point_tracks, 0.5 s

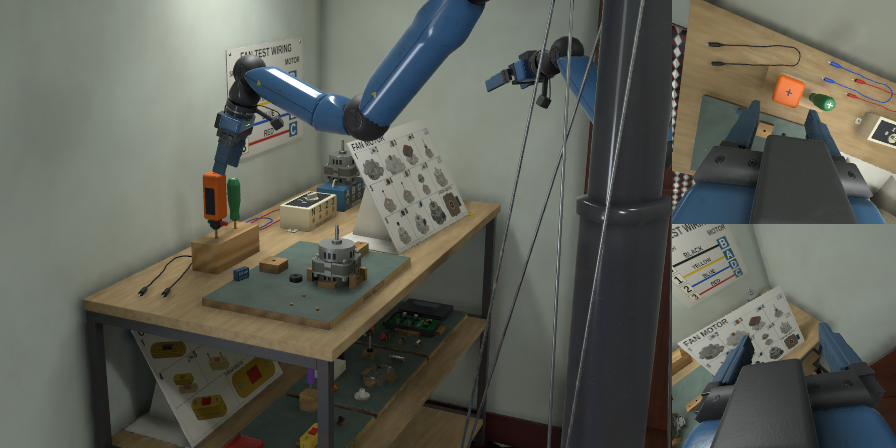R 423 -347 2232, -43 17 89, 88 -13 46, 94. L -250 -136 2062, -28 88 37, 29 -29 91, 66. Base. Camera 713, 0 -96 -29
0: (537.0, 66.9, 2.126)
1: (487.9, 84.1, 2.206)
2: (524.5, 81.2, 2.258)
10: (238.0, 114.7, 2.017)
11: (232.7, 159.3, 2.101)
12: (217.7, 168.1, 2.023)
base: (0.000, 0.000, 0.000)

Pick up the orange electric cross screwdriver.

10: (227.8, 114.4, 2.020)
11: (225.7, 158.8, 2.105)
12: (204.9, 166.4, 2.032)
